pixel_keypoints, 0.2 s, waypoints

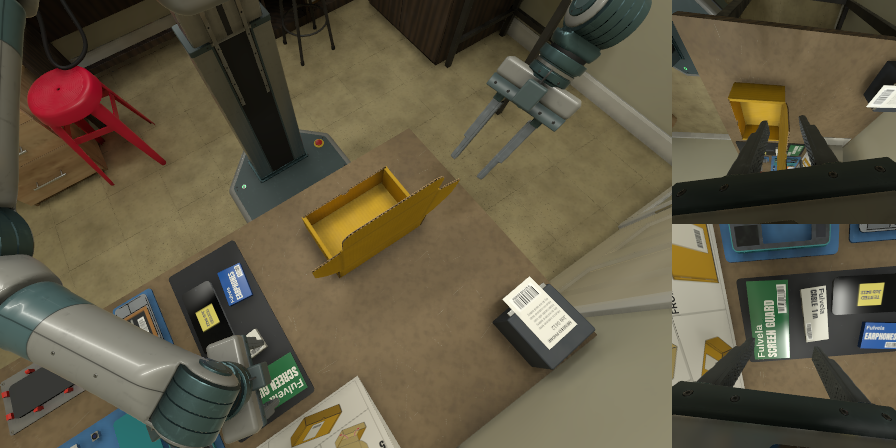R -136 280 583, 6 34 94, -34 -88 33, 96. L 254 -117 583, -40 64 66, 71 67 -21, 50. Base. Camera 718, -6 -35 -93

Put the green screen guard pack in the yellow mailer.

R400768525435795521410708518 L704317473658421460631382475 B500500500
